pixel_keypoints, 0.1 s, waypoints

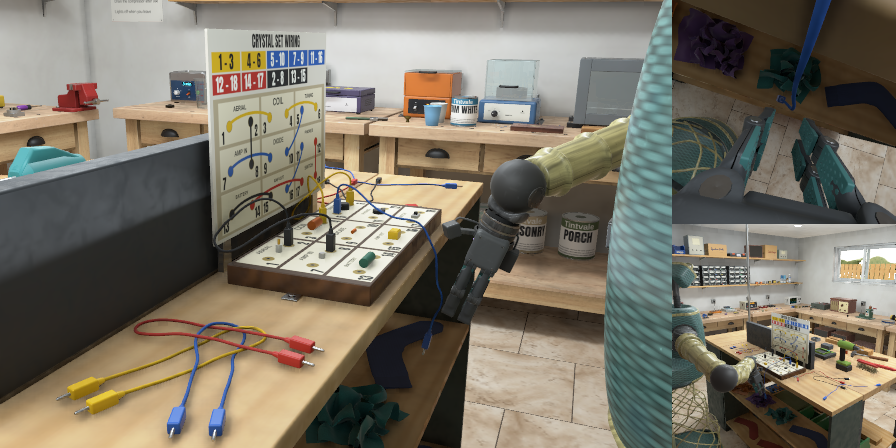R 218 140 1128, -33 87 37, 32 -26 91, 34. Base. Camera 1219, 2 -96 -27

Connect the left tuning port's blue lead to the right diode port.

R655554501617646502622628502 B500500500
